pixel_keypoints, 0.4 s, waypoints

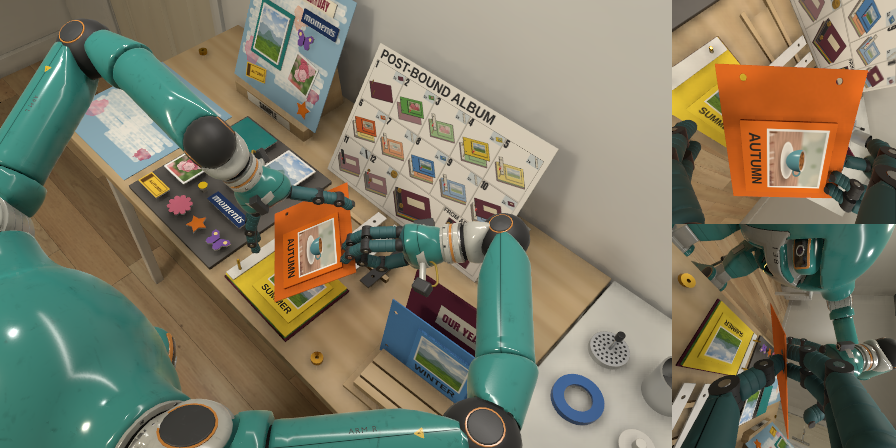R 25 48 916, -93 12 34, -35 -53 -77, 0, tips 0 -7 144, 12 6 146, -12 6 146. L -57 5 975, 52 51 68, 85 -35 -39, 126, tips 0 94 133, 12 -93 134, -12 -93 134. Base. Camera 963, 1 -62 -79

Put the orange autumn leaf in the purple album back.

R588532500516549502512538498t500527481i500477486m500477487 L431449512509481514438527511t500500500i500500500m500500500
